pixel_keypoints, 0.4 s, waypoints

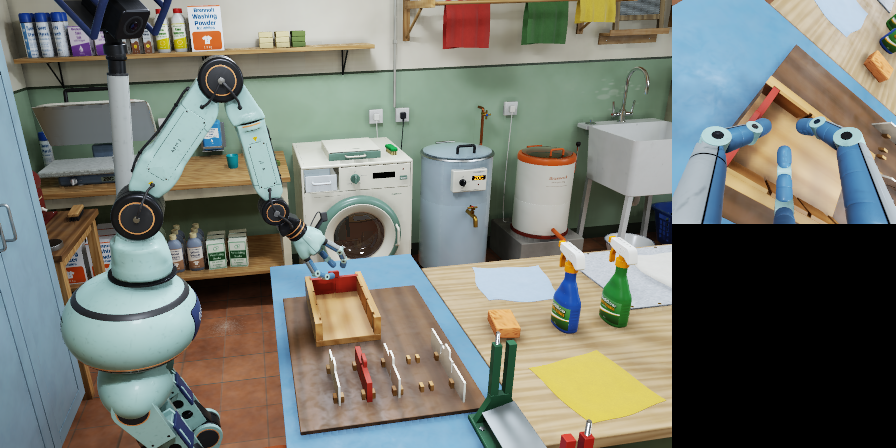R -4 121 1520, 63 64 44, 29 33 -90, 33, tips 0 -25 146, 21 12 147, -21 12 147. Base. Camera 787, -3 -93 -36

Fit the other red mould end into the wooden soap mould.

R484554399498583423515595424t500500500i500500500m500500500
